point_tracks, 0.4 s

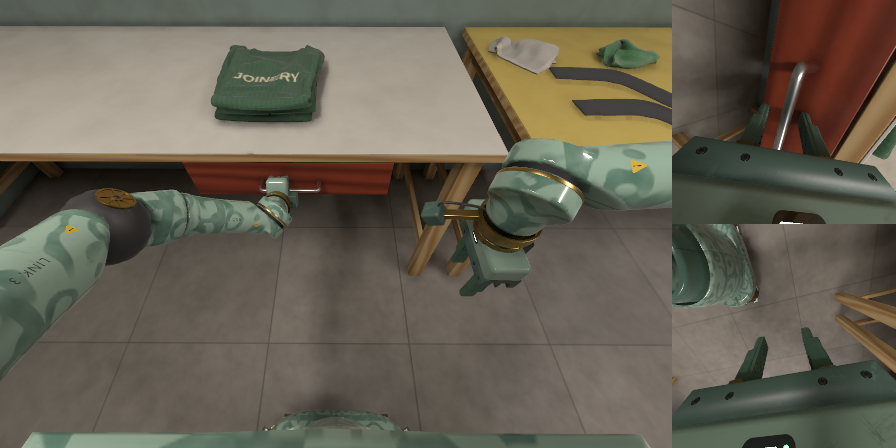R 206 79 456, 0 58 82, 1 -82 58, 48. L -141 -99 790, -1 -41 91, 0 -91 -41, 42. Base. Head 0 55. Camera 1287, 0 -57 -82
0: (497.8, 230.6, 0.358)
1: (468.6, 292.4, 0.437)
2: (458.0, 253.4, 0.476)
10: (276.4, 202.5, 0.680)
11: (283.3, 176.6, 0.777)
12: (285.0, 198.1, 0.802)
base: (0.000, 0.000, 0.000)
head: (0.002, 0.961)

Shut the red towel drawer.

0: (497.9, 230.8, 0.358)
1: (468.7, 292.5, 0.436)
2: (458.1, 253.5, 0.476)
10: (276.5, 200.7, 0.681)
11: (283.5, 177.1, 0.779)
12: (284.8, 194.1, 0.800)
